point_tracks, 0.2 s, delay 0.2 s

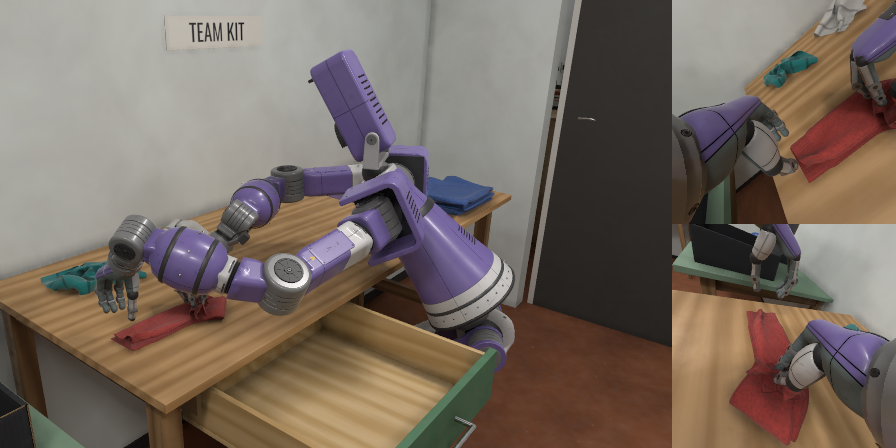R -330 182 1373, -3 99 12, -95 1 -31, 1, tips 15 34 125, 21 49 125, 4 50 125, -13 47 122. L -443 179 1231, -3 94 35, 70 26 -66, 40, tips 15 -19 124, 21 -74 126, 4 -74 125, -13 -74 121. Base. Camera 1491, 3 -94 -35
0: (194.2, 250.0, 1.359)
1: (198.5, 300.4, 1.376)
2: (189.4, 300.8, 1.370)
3: (0.015, 0.034, 0.125)
4: (0.021, 0.049, 0.125)
5: (0.004, 0.050, 0.125)
6: (-0.013, 0.047, 0.122)
10: (118.2, 255.7, 1.189)
11: (130.8, 313.4, 1.211)
12: (117.5, 303.1, 1.250)
13: (0.015, -0.019, 0.124)
14: (0.021, -0.074, 0.126)
15: (0.004, -0.074, 0.125)
16: (-0.013, -0.074, 0.121)
base: (0.000, 0.000, 0.000)

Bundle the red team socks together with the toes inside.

0: (193.8, 250.6, 1.360)
1: (198.0, 300.9, 1.377)
2: (189.2, 301.3, 1.371)
3: (0.017, 0.050, 0.119)
4: (0.020, 0.046, 0.122)
5: (0.004, 0.054, 0.124)
6: (-0.014, 0.057, 0.123)
10: (118.2, 255.7, 1.189)
11: (130.8, 313.4, 1.211)
12: (117.4, 303.1, 1.250)
13: (0.015, -0.019, 0.125)
